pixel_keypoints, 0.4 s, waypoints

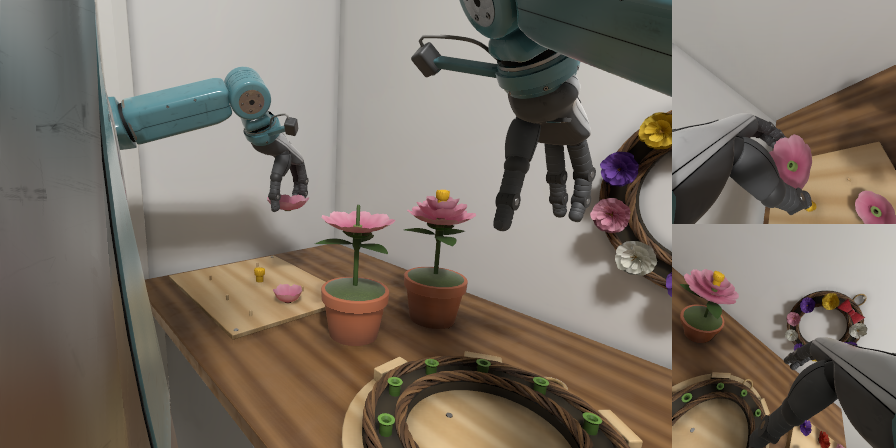R 207 -12 426, -3 97 23, 82 -11 56, 96, tips 15 -12 123, 21 106 124, 4 106 125. L -95 -46 811, -3 97 24, -40 21 -89, 73, tips 15 -3 124, 24 -93 126, 6 -90 125. Base. Camera 327, 3 -97 -23

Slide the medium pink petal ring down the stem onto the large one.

R716300500 L493321336479436336501428346t500499500i500501500m500500500
